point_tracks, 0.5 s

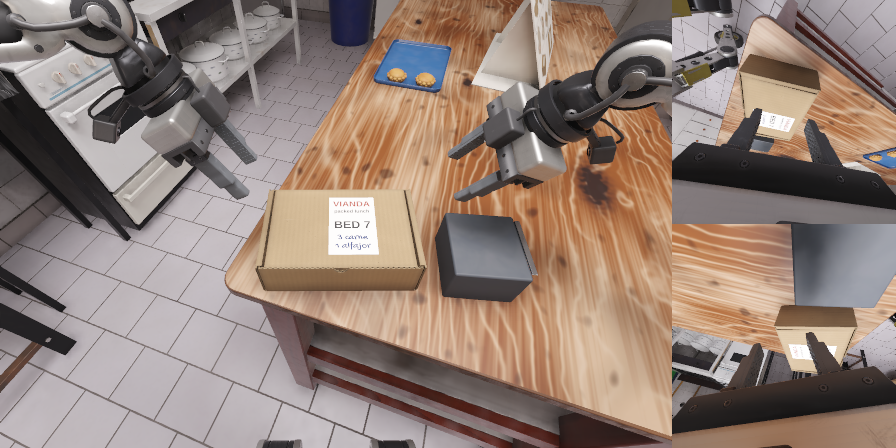R 183 -74 456, -43 32 85, 0 94 -35, 60. L -129 -72 434, 45 55 71, -1 -79 62, 60. Base. Head 0 52. Camera 472, 0 -62 -78
0: (542.0, 123.5, 0.354)
1: (456.9, 148.5, 0.470)
2: (464.8, 196.9, 0.442)
10: (170.9, 98.5, 0.349)
11: (246.4, 152.0, 0.458)
12: (236.1, 191.7, 0.409)
base: (0.000, 0.000, 0.000)
head: (0.000, 0.901)

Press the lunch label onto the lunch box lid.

0: (541.8, 123.5, 0.354)
1: (456.8, 148.5, 0.470)
2: (464.7, 196.9, 0.442)
10: (138.4, 87.0, 0.346)
11: (220.5, 144.5, 0.456)
12: (206.9, 183.4, 0.407)
head: (-0.001, 0.899)
